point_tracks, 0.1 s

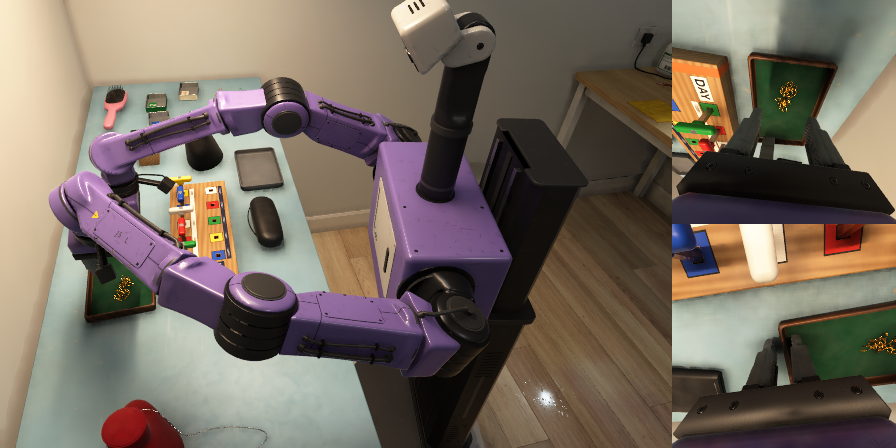R -437 22 1066, -6 75 66, 30 64 -70, 22. L -412 76 912, -15 52 84, -97 9 -23, 58. Base. Camera 768, 6 -75 -66
0: (122.1, 189.4, 0.987)
1: (134.5, 226.8, 1.081)
2: (134.7, 239.6, 1.051)
10: (98.3, 231.0, 0.812)
11: (91.8, 266.1, 0.903)
12: (136.7, 261.6, 0.921)
base: (0.000, 0.000, 0.000)

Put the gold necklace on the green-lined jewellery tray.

0: (120.6, 184.3, 0.978)
1: (133.2, 222.5, 1.072)
2: (133.3, 235.2, 1.043)
10: (99.4, 219.9, 0.768)
11: (87.7, 258.9, 0.857)
12: (144.0, 253.6, 0.878)
